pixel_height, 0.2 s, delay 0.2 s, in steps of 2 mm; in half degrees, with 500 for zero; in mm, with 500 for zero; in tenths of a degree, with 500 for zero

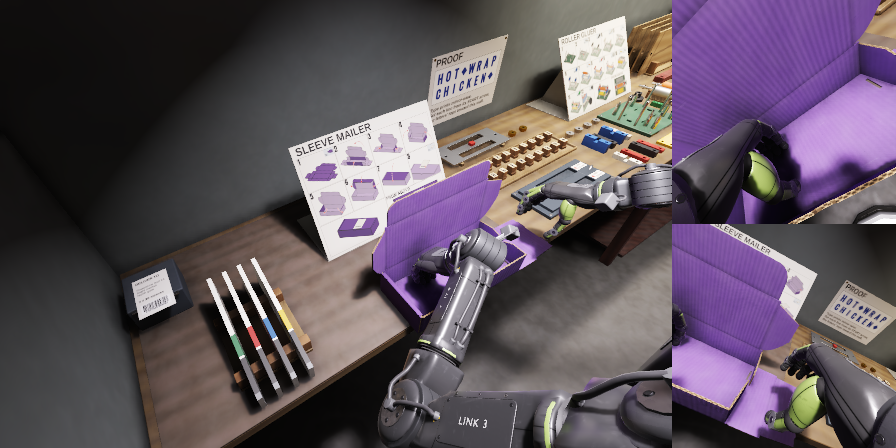R 427 582 592, -30 95 6, -46 -20 86, 63, tips 15 7 124, 21 84 126, 4 85 125, -13 85 122, -28 86 110. L 199 668 488, 9 99 -7, 50 -10 -86, 46, tips 15 -16 125, 21 -78 125, 4 -77 125, -12 -78 122, -27 -80 109. Base. Camera 1495, -5 69 73, 100 7 0

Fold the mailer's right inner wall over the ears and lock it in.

R550228445541506509498t500502500i500500500m500500500r500500500l500500500 L441287408496500498501t500500500i500501501m500499502r500500500l500500500 B500500500
